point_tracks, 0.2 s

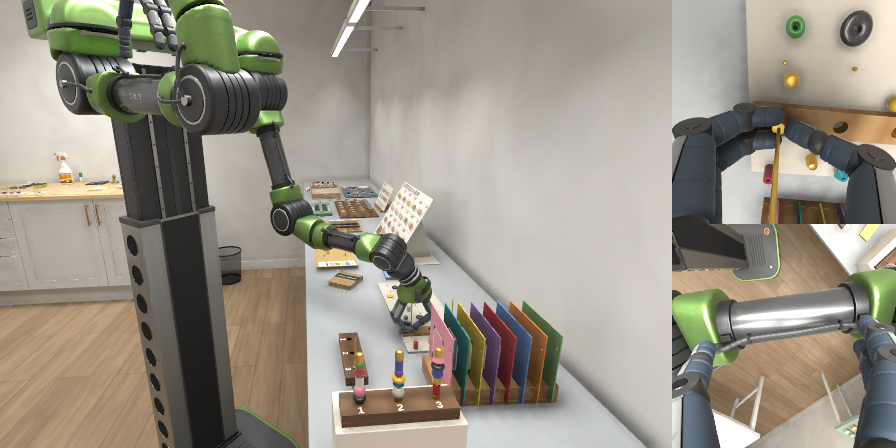R -339 -315 676, 1 96 27, 79 16 -59, 126, tips 0 -75 146, 12 74 147, -12 74 147. L 206 285 1030, 1 96 27, 100 -3 7, 0, tips 0 9 129, 12 -9 131, -12 -9 131. Base. Camera 1437, -1 -96 -27
0: (132.0, -32.9, 0.643)
1: (123.5, 49.5, 0.719)
2: (164.9, 39.7, 0.633)
3: (0.000, -0.075, 0.146)
4: (0.012, 0.074, 0.147)
5: (-0.012, 0.074, 0.147)
10: (413.5, 287.9, 0.998)
11: (415.1, 328.5, 1.031)
12: (407.7, 328.9, 1.030)
13: (0.000, 0.009, 0.129)
14: (0.012, -0.009, 0.131)
15: (-0.012, -0.009, 0.131)
base: (0.000, 0.000, 0.000)

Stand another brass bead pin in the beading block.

0: (131.8, -32.9, 0.643)
1: (123.3, 49.5, 0.719)
2: (164.7, 39.7, 0.633)
10: (413.6, 284.9, 0.996)
11: (415.2, 325.8, 1.029)
12: (407.9, 326.1, 1.027)
13: (0.000, 0.006, 0.128)
14: (0.012, -0.006, 0.130)
15: (-0.012, -0.006, 0.130)
